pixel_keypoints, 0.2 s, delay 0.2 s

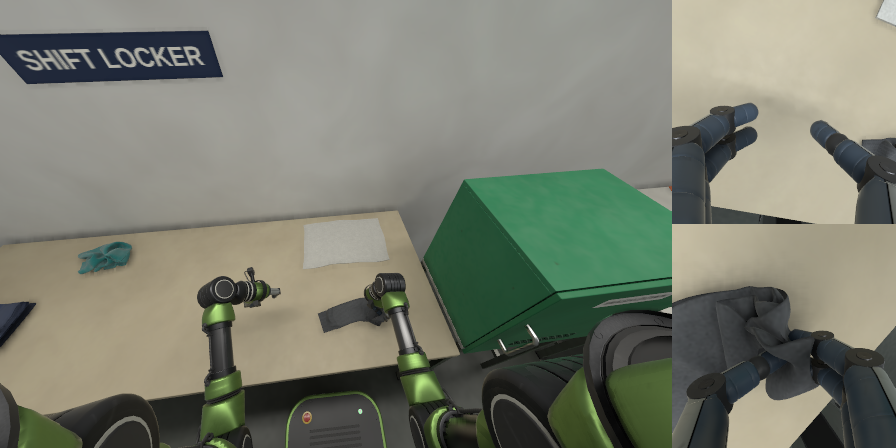R 177 351 874, 28 78 57, 76 18 -62, 0, tips 0 -5 141, 12 12 146, -12 12 145. L -256 268 807, -3 45 89, 96 -25 16, 45, tips 0 32 146, 12 -30 147, -12 -31 147. Base. Head -5 48. Camera 1732, 0 -67 -74

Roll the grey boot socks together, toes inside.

R530598525540628500544630498t500515492i500482492m500483492 L419600500438604501417614499t500500500i500500500m500500500 B500500500 E501500
